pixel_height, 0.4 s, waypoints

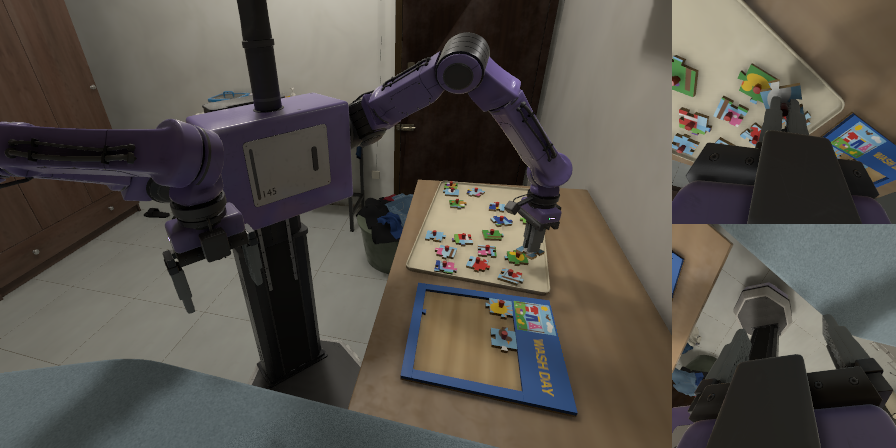R -196 354 439, 0 100 0, -84 0 -54, 94. L 472 572 814, 0 100 0, 13 0 -99, 11. Base. Camera 649, -3 50 86, 100 7 0

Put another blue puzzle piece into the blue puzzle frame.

R222286295 L524268077500584500489 B500500500
